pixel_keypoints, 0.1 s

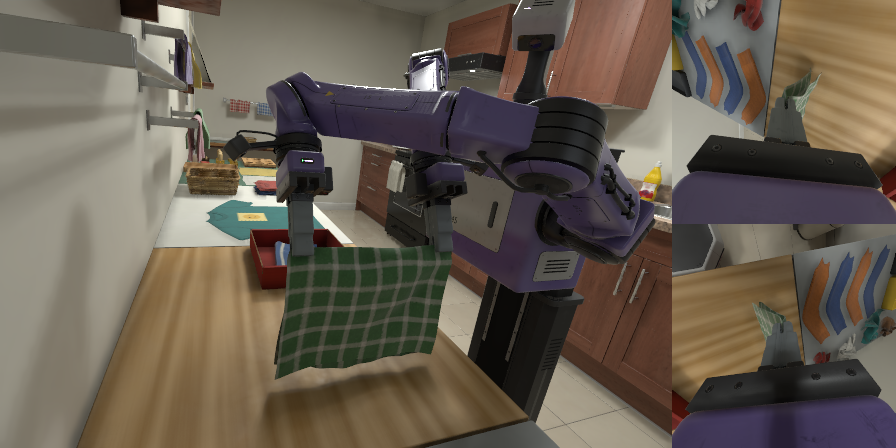R 169 33 558, 6 99 -15, 34 -16 -93, 2. L -47 32 477, 5 99 -16, -33 16 93, 2. Base. Camera 393, 11 -95 -30

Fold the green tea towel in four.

R595422500600531496607528504 L462409500463535496467532504 B500500500
